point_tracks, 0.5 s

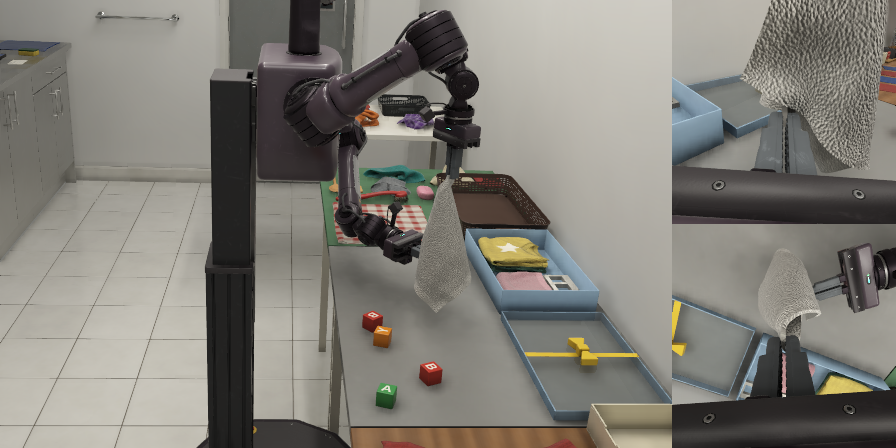R 268 -118 1799, -4 93 36, -53 -33 78, 3. L 242 86 1926, 71 33 -62, -70 24 -68, 2. Base. Camera 1705, 4 -93 -37
0: (456.8, 120.8, 1.755)
1: (454.9, 173.3, 1.790)
2: (448.3, 170.5, 1.808)
10: (396.3, 241.0, 2.000)
11: (430.7, 259.1, 1.918)
12: (436.3, 256.6, 1.933)
base: (0.000, 0.000, 0.000)

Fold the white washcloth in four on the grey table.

0: (457.1, 122.5, 1.756)
1: (456.5, 174.8, 1.792)
2: (447.2, 172.2, 1.808)
10: (405.6, 228.0, 2.030)
11: (430.3, 250.5, 1.936)
12: (438.0, 248.7, 1.949)
